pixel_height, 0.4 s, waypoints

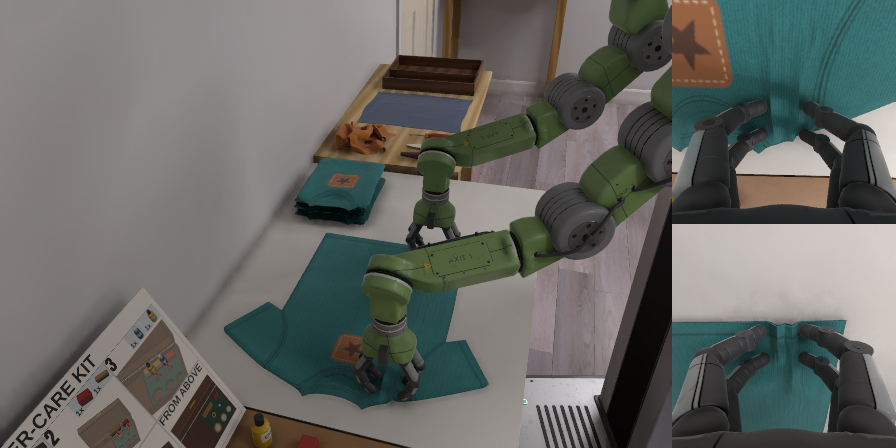R 182 901 1163, -1 100 0, 95 1 -30, 36, tips 18 -27 145, 18 25 145, -18 25 145, -18 -25 145. L 52 901 772, 0 100 1, 95 0 -31, 38, tips 18 28 146, 18 -27 145, -18 -27 145, -18 27 145. Base. Camera 916, -3 57 82, 100 5 0

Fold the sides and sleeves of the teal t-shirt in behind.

R432252012500501500478t500511498i500489499m500489499r500512499 L388385010499500500470t500486498i500515498m500515498r500485498
